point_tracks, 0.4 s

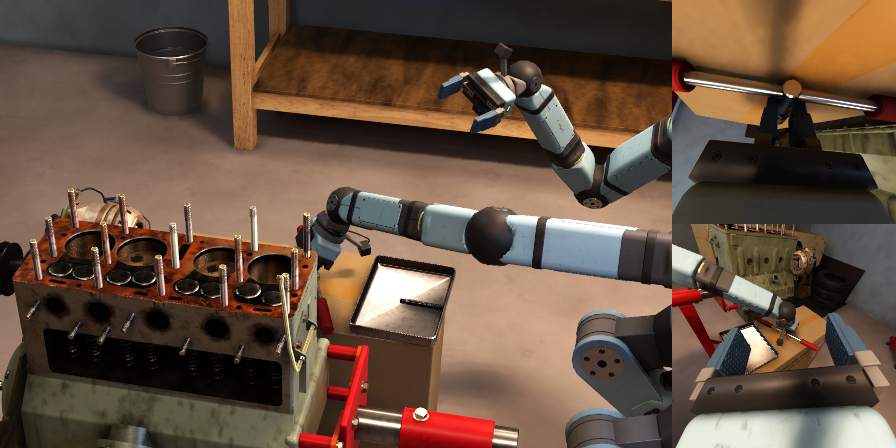R 250 -233 2236, -80 38 -47, -58 -70 42, 94. L -69 96 2272, -52 76 40, 16 55 -82, 17. Camera 2032, 2 -83 -56
0: (503.9, 86.6, 2.293)
1: (478.4, 124.9, 2.212)
2: (442.5, 87.7, 2.260)
10: (331.2, 225.6, 2.223)
11: (302.0, 275.5, 2.257)
12: (299.5, 264.9, 2.287)

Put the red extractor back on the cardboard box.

0: (504.0, 86.5, 2.292)
1: (478.5, 124.8, 2.212)
2: (442.6, 87.6, 2.260)
10: (331.1, 225.5, 2.224)
11: (302.5, 277.4, 2.252)
12: (299.1, 263.1, 2.293)
